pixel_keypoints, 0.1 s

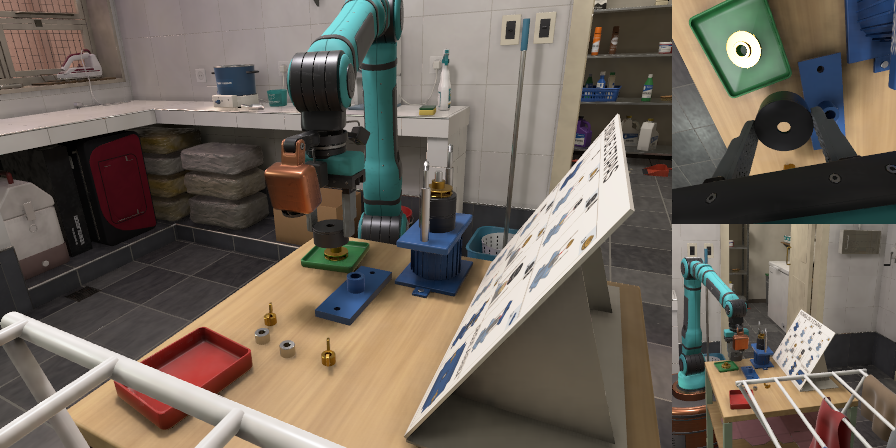R -9 3 740, 5 93 36, 88 13 -46, 57. Camera 1170, -5 -93 -36

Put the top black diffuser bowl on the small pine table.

R473445528460544523495554531
